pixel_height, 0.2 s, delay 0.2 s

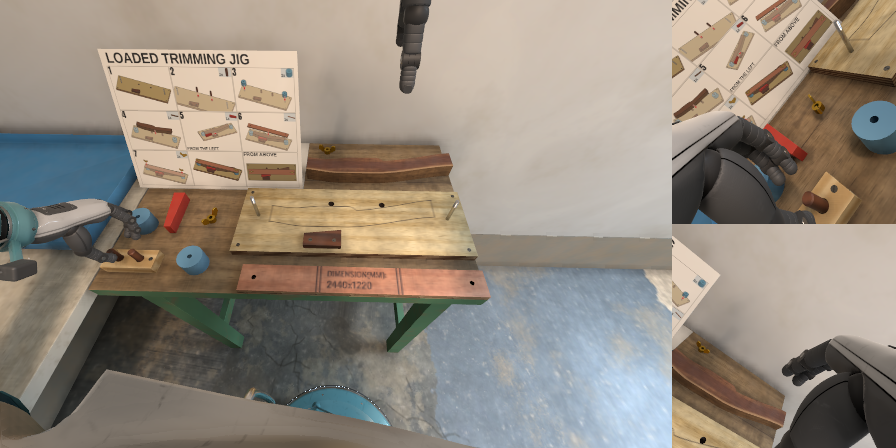R 84 132 333, 0 100 0, 17 0 99, 96, tips 15 -12 123, 24 105 124, 6 106 125. L -403 418 250, 0 100 0, -28 0 -96, 36, tips 15 -21 124, 24 -72 125, 6 -72 125. Base. Camera 488, 0 82 58, 100 0 0

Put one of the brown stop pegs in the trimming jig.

R407055356t500500500i500500500 L130251042500501500486t500494500i500507500m500509500 B500500500
